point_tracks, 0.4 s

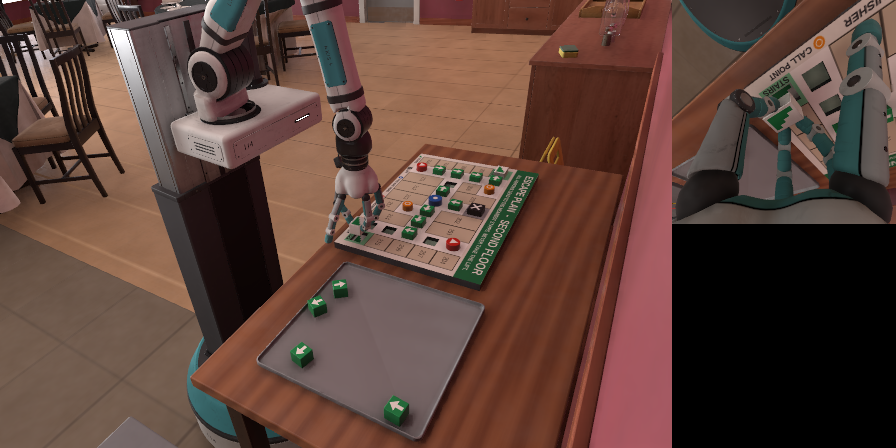R 55 -6 1130, 8 83 55, 86 22 -47, 29, tips 0 -22 146, 100 -32 140, 14 19 146, -13 19 146, -91 -29 145. Base. Camera 689, -9 -83 -55
0: (355.1, 175.9, 1.064)
1: (349.1, 218.1, 1.141)
2: (367.2, 222.6, 1.118)
3: (0.000, -0.022, 0.146)
4: (0.100, -0.032, 0.140)
5: (0.014, 0.019, 0.146)
6: (-0.013, 0.019, 0.146)
7: (-0.091, -0.029, 0.145)
base: (0.000, 0.000, 0.000)

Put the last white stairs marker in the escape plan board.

0: (354.9, 176.9, 1.069)
1: (351.6, 219.2, 1.144)
2: (364.1, 222.5, 1.127)
3: (0.000, -0.010, 0.140)
5: (0.009, 0.009, 0.142)
6: (-0.010, 0.009, 0.142)
